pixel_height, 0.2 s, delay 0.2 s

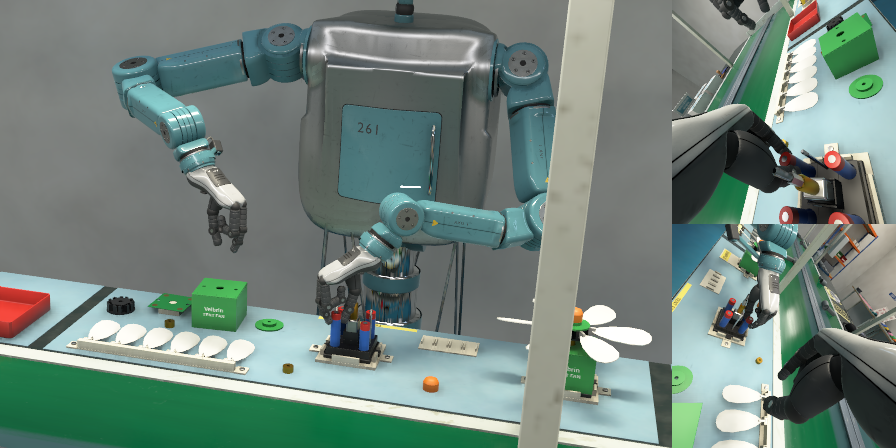R -171 608 1729, 0 100 0, 75 0 -66, 16, tips 15 25 124, 15 68 126, 6 44 74. L 34 727 1688, -1 100 1, 94 1 33, 4, tips 15 -34 124, 15 -61 125, 7 -45 62. Base. Camera 810, 1 31 95, 100 -5 0

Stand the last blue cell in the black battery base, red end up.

R225241203500500500499t500499500i500500500m500500500 L336323070500500501496t501485496i502513495m500500500
